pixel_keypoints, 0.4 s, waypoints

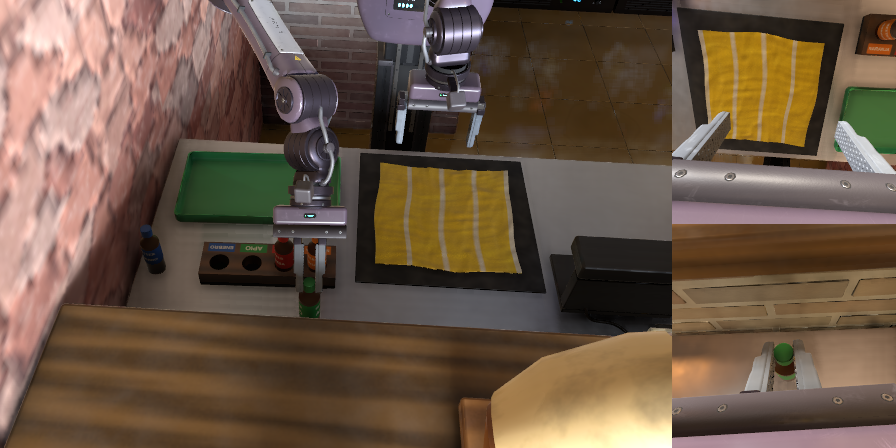R -41 93 1003, -2 100 6, -100 -2 -2, 18. L 170 -150 1116, -2 66 75, -100 -6 2, 110. Base. Camera 991, 3 -66 -75

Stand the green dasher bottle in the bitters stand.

R474474500479590499466590500 L608284499560367499635374499 B478509456
